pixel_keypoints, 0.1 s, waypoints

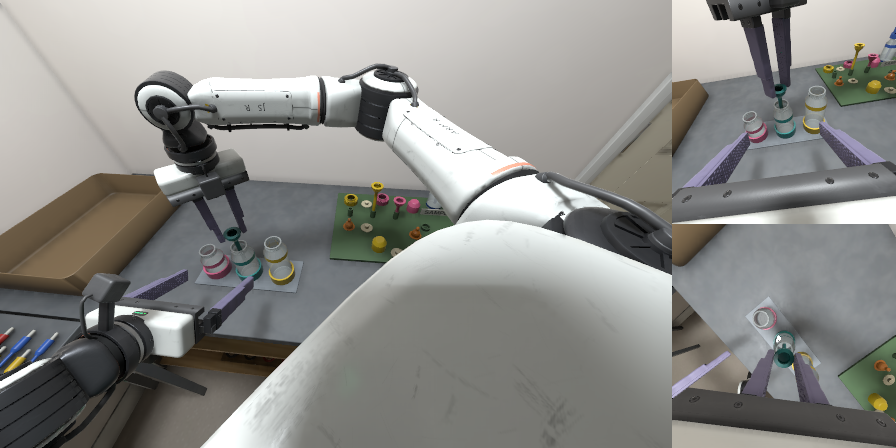R -229 14 488, -2 69 72, 79 -42 43, 36. L -240 112 442, 10 -18 98, 99 8 -8, 128. Base. Head -47 45. Camera 527, 0 -70 -71

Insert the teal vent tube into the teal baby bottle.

R382467568390533561410518552 L327636500 B500500500 E501500
